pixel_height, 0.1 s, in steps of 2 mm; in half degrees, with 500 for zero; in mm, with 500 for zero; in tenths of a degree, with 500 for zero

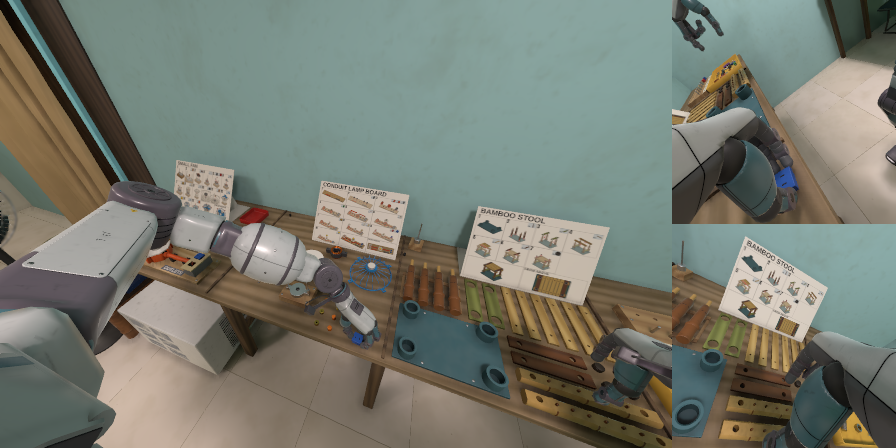R 551 528 186, 1 100 0, 64 0 77, 50, tips 22 10 153, 22 106 154, 9 54 93. L 68 719 359, 1 100 1, -90 0 44, 27, tips 22 -36 153, 33 -83 154, 9 -83 154. Base. Camera 1552, 0 60 80, 100 0 0

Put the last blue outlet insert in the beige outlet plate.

R601373512500500500499t500500500m500499500 L357332428500500500485t501484496i499508498m500507498 B500500500
